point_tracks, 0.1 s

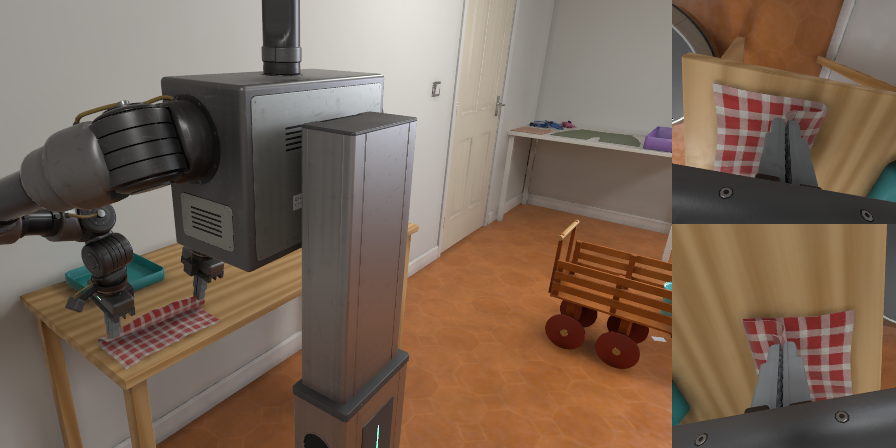R -353 179 1260, -21 87 45, 76 43 -48, 2. L -498 238 1092, -17 85 50, -76 -44 49, 2. Base. Camera 692, 3 -93 -36
0: (202.5, 253.1, 1.206)
1: (195.6, 290.1, 1.265)
2: (200.9, 294.4, 1.255)
10: (109.2, 287.6, 1.032)
11: (109.6, 326.9, 1.097)
12: (114.9, 332.3, 1.087)
base: (0.000, 0.000, 0.000)

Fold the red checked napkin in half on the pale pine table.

0: (206.2, 259.1, 1.203)
1: (198.9, 295.5, 1.263)
2: (203.7, 299.6, 1.253)
10: (113.4, 294.1, 1.030)
11: (113.2, 332.9, 1.095)
12: (118.1, 338.0, 1.085)
